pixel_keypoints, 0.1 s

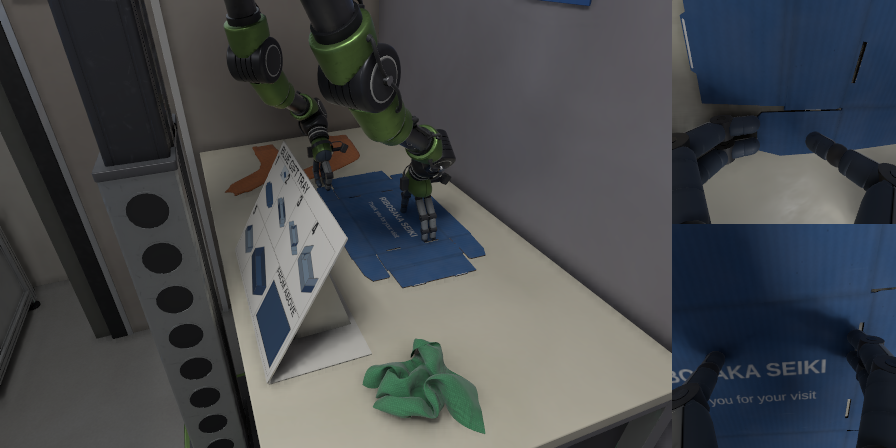R 207 -7 1142, 4 85 53, 31 50 -81, 126, tips 0 -72 145, 12 72 146, -12 73 145. L -31 -107 1331, 11 95 30, 27 26 -93, 42, tips 0 29 129, 12 -30 131, -12 -30 131. Base. Camera 625, -4 -85 -53

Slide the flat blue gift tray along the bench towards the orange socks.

R579438501566480498589519503t500501500i500498501m500496502 L484388497491449503488444492t500500500i500506498m500505499 B500500500
